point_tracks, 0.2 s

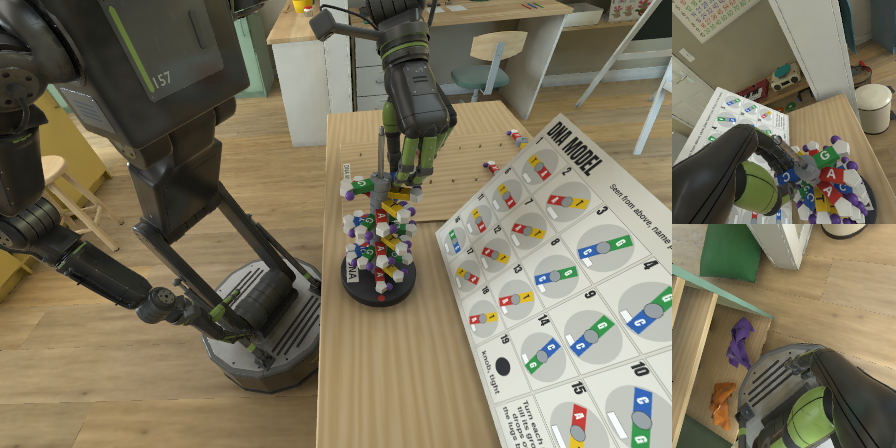R -266 249 856, 58 -19 79, 18 98 10, 96, tips 15 -12 123, 21 106 124, 4 106 125, -13 107 122, -28 104 102. L 91 -73 438, -2 73 68, -32 -65 69, 11, tips 14 -35 124, 24 -60 125, 6 -61 125, -10 -43 56, -22 -42 51. Base. Camera 1307, -8 -70 -71
0: (200.2, 332.4, 0.761)
1: (235.5, 292.3, 0.850)
2: (244.4, 331.6, 0.862)
3: (0.015, -0.012, 0.123)
4: (0.021, 0.106, 0.124)
5: (0.004, 0.106, 0.125)
6: (-0.013, 0.107, 0.122)
7: (-0.028, 0.104, 0.102)
10: (414.6, 84.5, 0.357)
11: (393.5, 166.2, 0.449)
12: (403.5, 177.6, 0.428)
13: (0.014, -0.035, 0.124)
14: (0.024, -0.060, 0.125)
15: (0.006, -0.061, 0.125)
16: (-0.010, -0.043, 0.056)
17: (-0.022, -0.042, 0.051)
base: (0.000, 0.000, 0.000)

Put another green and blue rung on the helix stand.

10: (414.8, 84.4, 0.357)
11: (395.4, 168.0, 0.445)
12: (401.9, 175.4, 0.431)
13: (0.015, -0.044, 0.121)
14: (0.023, -0.055, 0.123)
15: (0.006, -0.055, 0.122)
16: (-0.011, -0.043, 0.056)
